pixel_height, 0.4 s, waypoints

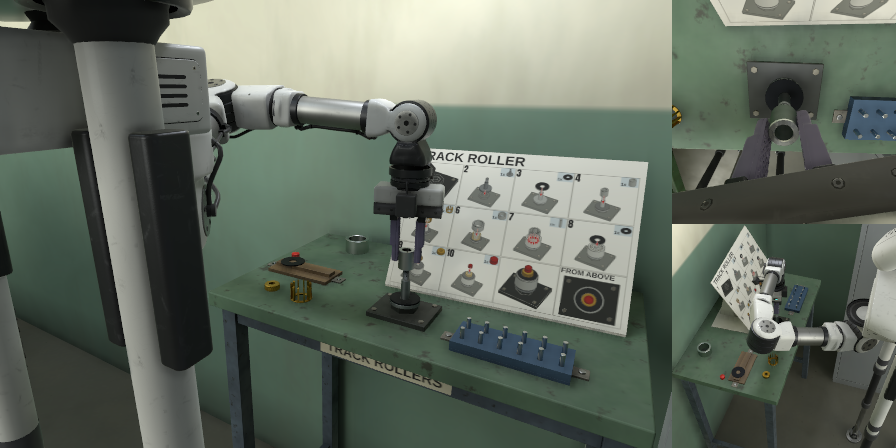R 122 273 732, 0 100 0, 96 0 -28, 27. Base. Camera 387, 0 29 96, 100 0 0

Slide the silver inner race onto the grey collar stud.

R405268086500500500488
